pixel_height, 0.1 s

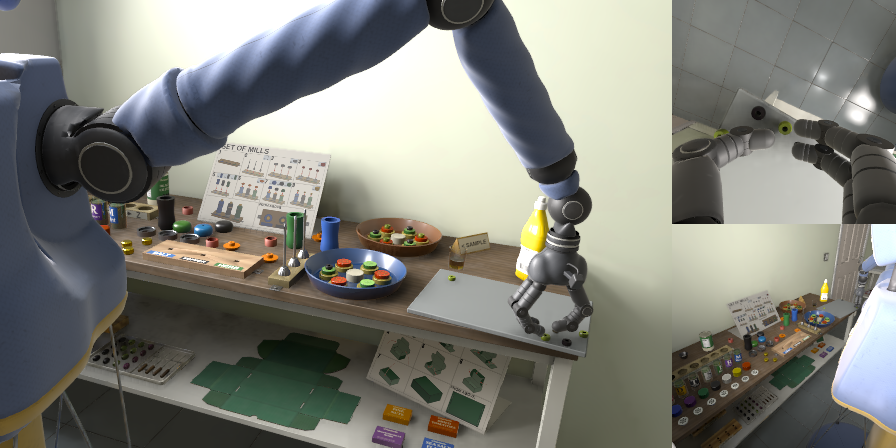R 449 548 1018, 0 100 0, -100 0 -3, 20, tips 0 -22 158, 15 20 160, -15 21 160. Base. Camera 577, 1 32 95, 100 -5 0

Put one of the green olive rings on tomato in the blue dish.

R545335017500500500501t500500500i500500500m500500500 B500500500
